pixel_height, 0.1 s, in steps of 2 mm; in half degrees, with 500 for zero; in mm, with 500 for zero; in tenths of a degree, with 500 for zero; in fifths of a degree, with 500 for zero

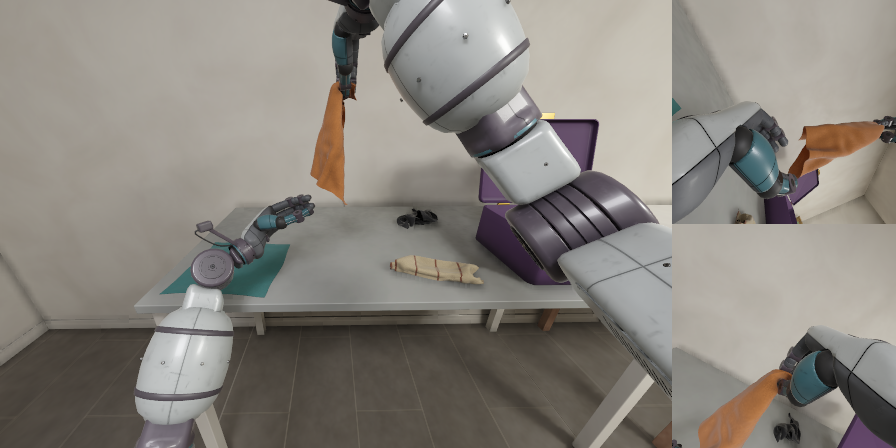R 21 -55 620, -1 88 47, 0 -47 88, 0, tips 23 53 151, 30 71 155, 6 68 152. L -77 210 575, 93 -34 11, 12 1 -99, 52, tips 21 -22 153, 30 -94 155, 6 -94 155. Base. Head 0 24. Camera 1214, 0 41 91, 100 0 0

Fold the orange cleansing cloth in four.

R344088634t502519492i498483494m500497499 L304206502500500500499t500500500i500500500m500500500 B500500500
